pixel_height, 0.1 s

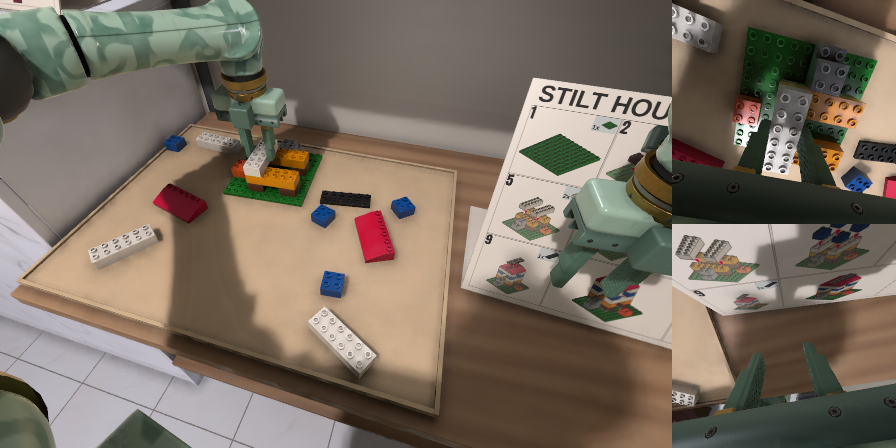R 281 312 197, 0 100 -1, 97 0 -24, 43. L -144 368 516, 0 100 1, 98 0 -22, 30. Base. Head 27 48. Camera 442, 0 74 67, 100 0 0

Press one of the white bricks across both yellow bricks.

R586278131 L259154073499500500490 B500500500 E500500
